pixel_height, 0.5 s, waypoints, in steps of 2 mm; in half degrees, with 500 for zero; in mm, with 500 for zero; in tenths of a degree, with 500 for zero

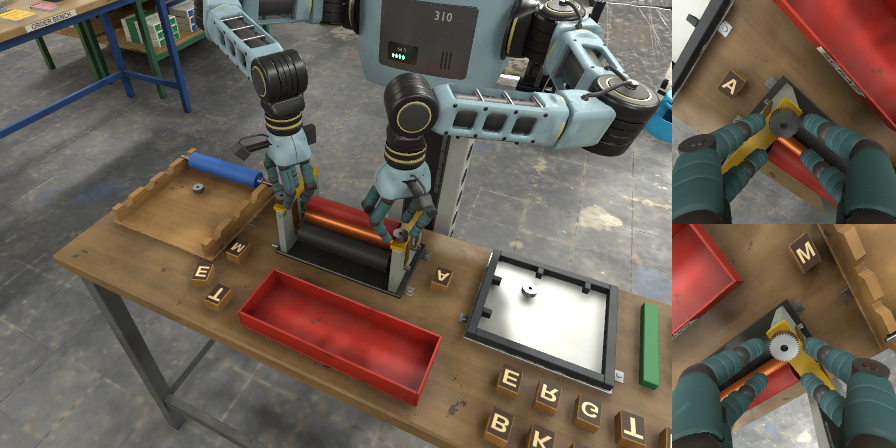R -87 506 644, 0 100 0, -47 0 88, 33, tips 18 -25 131, 19 24 131, -19 24 131, -19 -24 131. L 97 507 550, 0 100 0, -97 0 -25, 32, tips 19 24 131, 19 -24 131, -19 -23 131, -19 24 131. Base. Camera 1469, -1 67 74, 100 1 0

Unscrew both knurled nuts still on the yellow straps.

R288198482500647500500t500500500i500500500m500500500r500500500 L409229481500646500499t500500500i500500500m500500500r500500500 B500500500
